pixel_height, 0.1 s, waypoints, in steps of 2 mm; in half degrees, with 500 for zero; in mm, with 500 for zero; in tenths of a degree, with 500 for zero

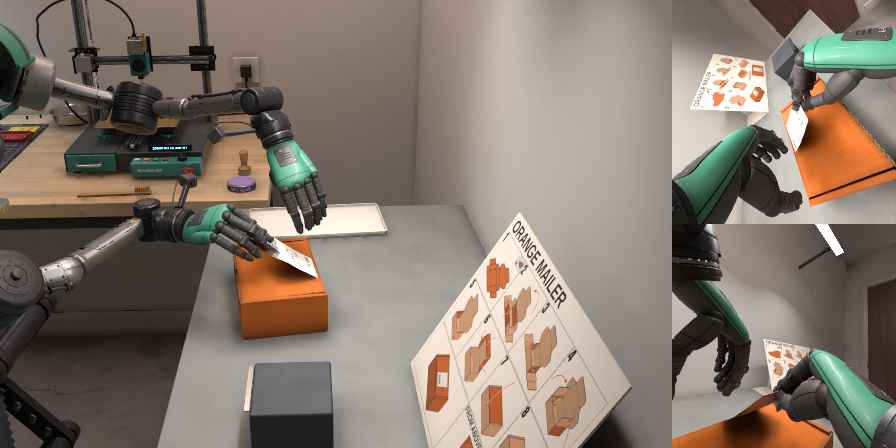R -128 573 1191, 87 49 -7, 36 -72 -59, 0, tips 16 44 123, 22 50 126, 5 48 125, -12 43 119, -27 49 110. L -76 570 1288, 20 97 16, -34 -8 94, 56, tips 15 -12 125, 21 -82 125, 4 -82 125, -13 -83 121, -28 -85 109. Base. Camera 1571, 0 41 91, 100 1 0

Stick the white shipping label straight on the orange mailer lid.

R263243497499500500500t505523489i496474486m500493496l500501500 L295216501499499500501i500500500m500500500r500501500l500500500 B500500500
